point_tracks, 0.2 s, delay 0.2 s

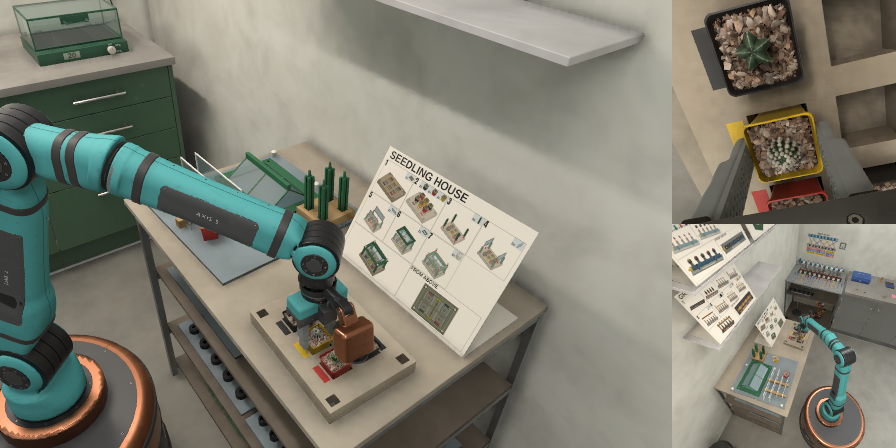R -39 225 1056, -4 80 59, 81 -32 49, 49. Base. Camera 865, 4 -80 -60
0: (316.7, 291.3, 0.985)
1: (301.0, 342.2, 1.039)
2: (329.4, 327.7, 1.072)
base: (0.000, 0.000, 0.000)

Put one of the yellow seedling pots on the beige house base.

0: (316.9, 291.6, 0.985)
1: (298.9, 343.5, 1.036)
2: (331.6, 326.9, 1.075)
